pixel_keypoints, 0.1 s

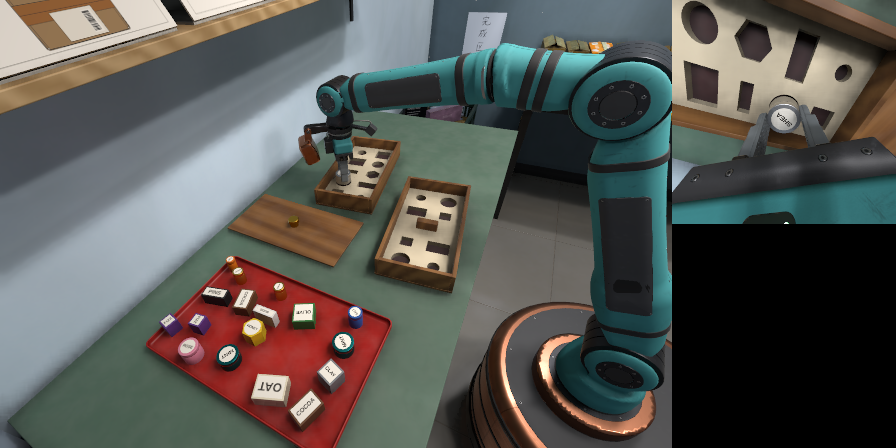R 21 -150 973, 8 75 66, 15 65 -75, 42. Base. Camera 584, -7 -75 -66

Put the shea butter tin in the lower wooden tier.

R503369503505418499508432507 B500500500
